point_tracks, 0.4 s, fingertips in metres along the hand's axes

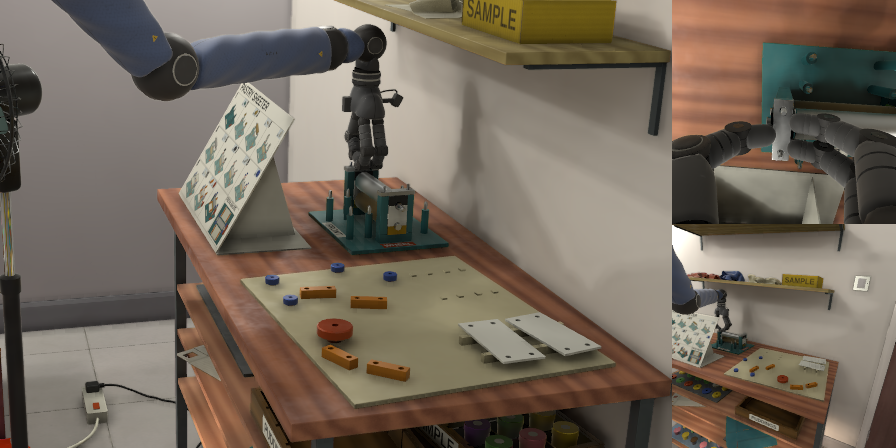R 57 -123 2335, -4 95 30, 34 30 -89, 13, tips 0 -20 159, 15 15 160, -15 15 160. Base. Camera 1464, 4 -95 -30
0: (363.9, 110.4, 2.299)
1: (358.7, 163.7, 2.350)
2: (364.2, 167.5, 2.321)
3 thumb: (0.000, -0.020, 0.159)
4 index: (0.015, 0.015, 0.160)
5 middle: (-0.015, 0.015, 0.160)
base: (0.000, 0.000, 0.000)

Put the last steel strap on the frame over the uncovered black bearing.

0: (363.9, 111.0, 2.299)
1: (357.5, 163.5, 2.356)
2: (365.3, 168.9, 2.315)
3 thumb: (0.000, -0.026, 0.159)
4 index: (0.015, 0.023, 0.160)
5 middle: (-0.015, 0.023, 0.160)
